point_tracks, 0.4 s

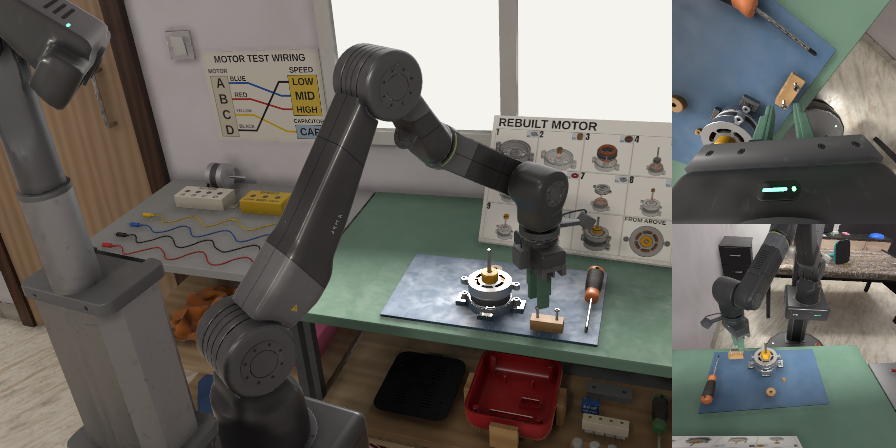R 377 135 1259, 12 88 45, 22 42 -88, 26. Base. Camera 813, -13 -88 -45
0: (538.2, 239.5, 1.204)
1: (531.6, 289.4, 1.279)
2: (543.5, 302.2, 1.238)
base: (0.000, 0.000, 0.000)

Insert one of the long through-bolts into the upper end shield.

0: (538.1, 242.9, 1.208)
1: (531.6, 292.4, 1.283)
2: (543.5, 305.2, 1.242)
